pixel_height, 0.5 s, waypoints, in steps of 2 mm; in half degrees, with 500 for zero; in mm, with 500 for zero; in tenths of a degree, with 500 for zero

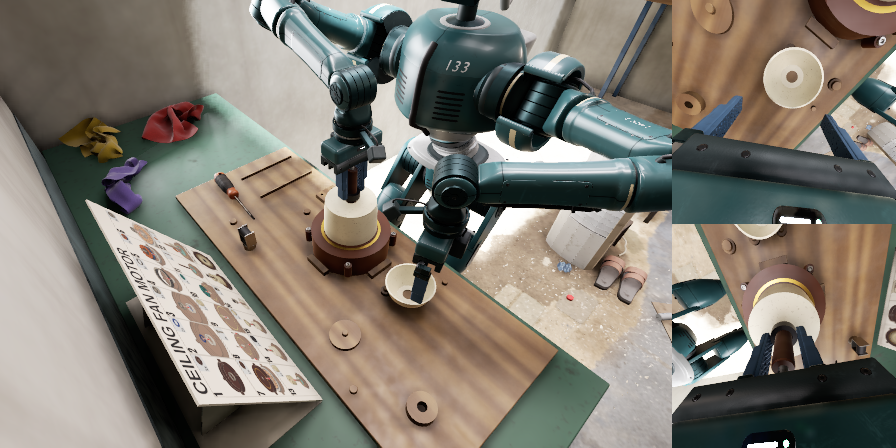R 25 478 577, 0 100 0, -77 0 -64, 35. L 163 542 415, -1 100 0, 50 0 87, 110. Base. Camera 1485, -1 71 71, 100 1 0

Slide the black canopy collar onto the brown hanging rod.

R350191498499500499496 L429271472501500500500 B500500500
